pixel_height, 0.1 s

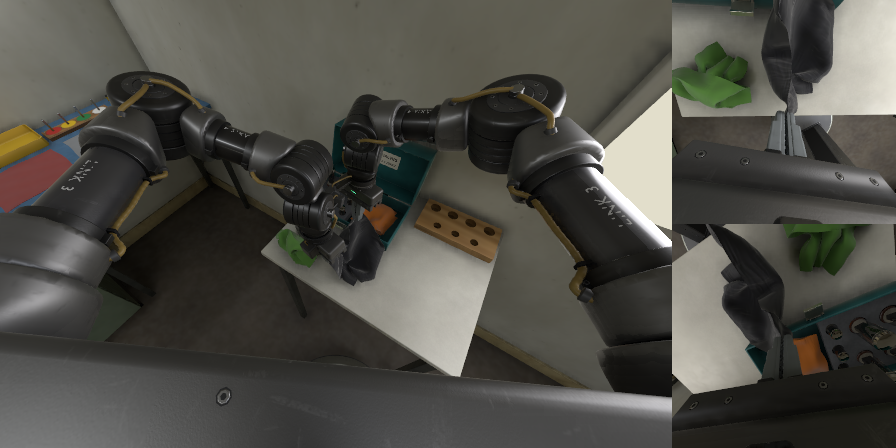R 61 559 423, 0 100 -7, -71 5 70, 2. L -22 553 289, 13 99 5, 71 -5 -71, 2. Base. Head 5 55. Camera 692, 0 82 57, 100 0 0

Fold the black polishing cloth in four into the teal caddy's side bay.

R360208158500507502498 L326249171500506502499 B500500500 E500500
